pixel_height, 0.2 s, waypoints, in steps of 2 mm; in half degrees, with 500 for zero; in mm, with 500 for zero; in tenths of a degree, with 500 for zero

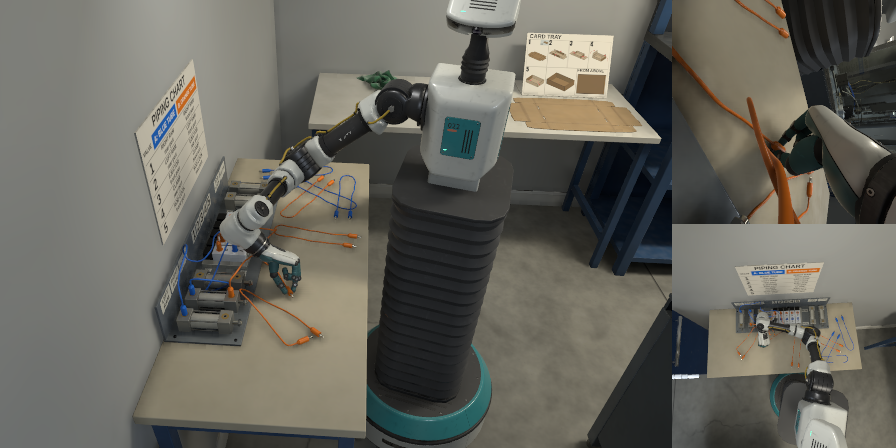R -110 989 984, 16 89 -43, 94 0 34, 0, tips 15 36 124, 16 58 126, 6 44 68, -10 40 59, -21 40 54. Base. Camera 1864, 1 61 79, 100 -2 0

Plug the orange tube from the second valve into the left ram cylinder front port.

R288287438500500500499t503522491i505476490m500500498r500501498l500500499 B500500500
